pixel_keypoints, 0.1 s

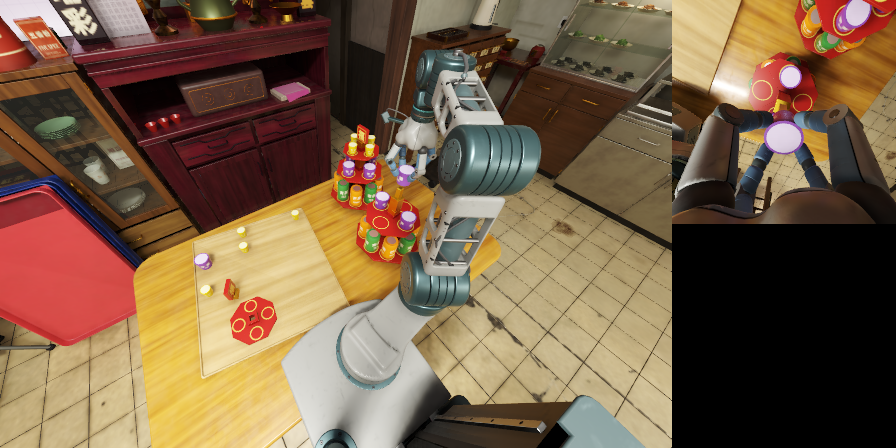R 213 -162 688, 0 63 78, 98 -15 12, 46, tips 0 -32 156, 32 0 157, 0 33 157, -32 0 157. Base. Camera 1545, 0 -63 -78

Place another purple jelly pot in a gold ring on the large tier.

R590358535570413535585411528t500506498i488502496m500487495r512502496 B500500500
